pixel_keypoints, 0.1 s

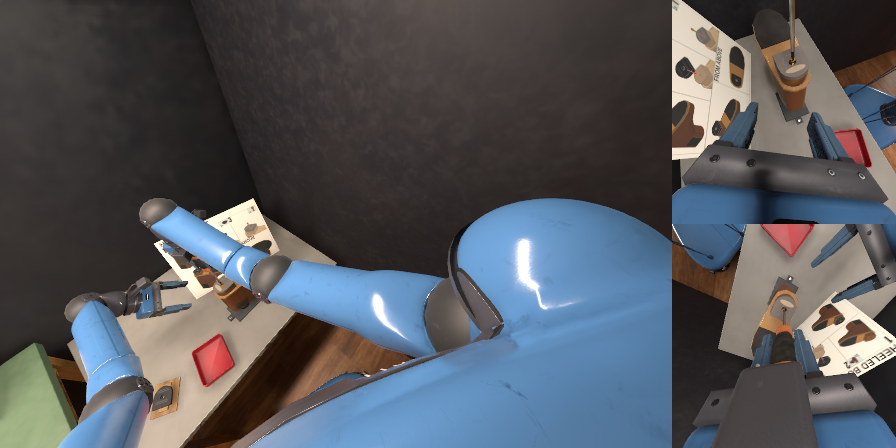R -410 121 695, 0 65 76, -100 0 0, 30. L -513 241 759, 57 11 81, 42 81 -41, 70. Base. Camera 986, 0 -65 -76

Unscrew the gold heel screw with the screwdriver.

R348523500370559496366555504 L303614501 B500500500
